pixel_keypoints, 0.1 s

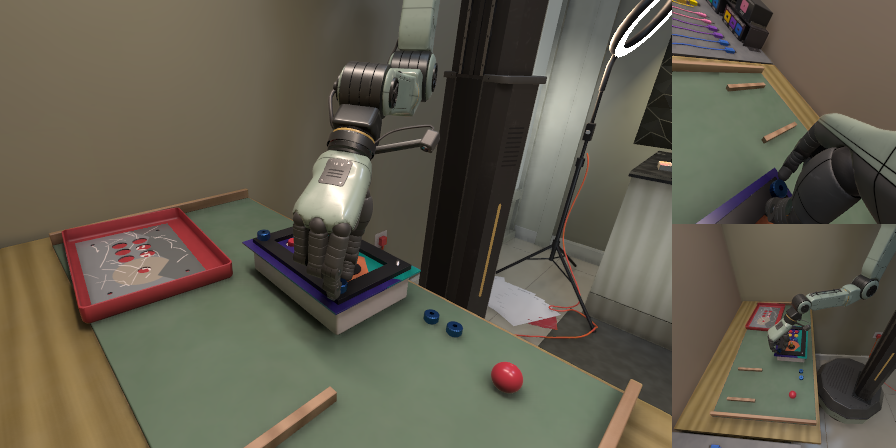R 5 73 503, -3 91 42, -40 37 -84, 13, tips 20 33 149, 21 79 150, 8 53 89, -13 49 80. Base. Camera 1166, 3 -91 -41

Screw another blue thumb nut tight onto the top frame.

R505455500505569505500591493t500500500i500500500m500500501r500500499 B500500500
